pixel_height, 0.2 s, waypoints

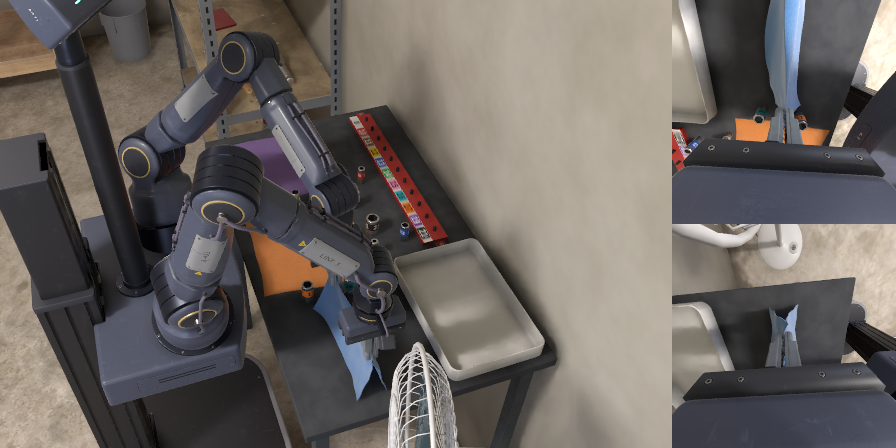R 62 1108 779, 0 100 0, -95 0 -32, 2. L -4 1108 961, 0 100 0, -95 0 -32, 2. Base. Camera 1225, 0 70 71, 100 0 0

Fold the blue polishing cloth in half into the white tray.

R372339150500500500498 L336266149500500500498 B500500500
